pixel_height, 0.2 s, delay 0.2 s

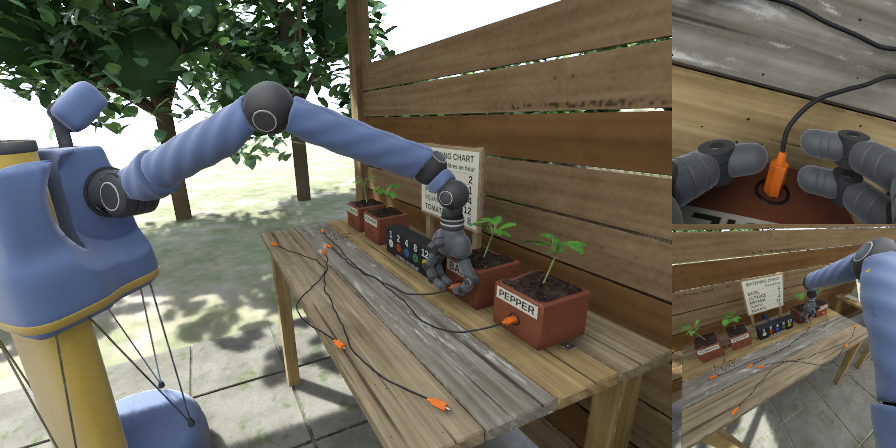R 277 484 908, -1 100 1, -52 -1 85, 23, tips 0 -24 160, 15 21 160, -15 22 160. Base. Camera 524, -2 29 96, 100 7 0

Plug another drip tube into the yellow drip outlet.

R444280068500500500503t500499498i500502500m500502500 B500500499
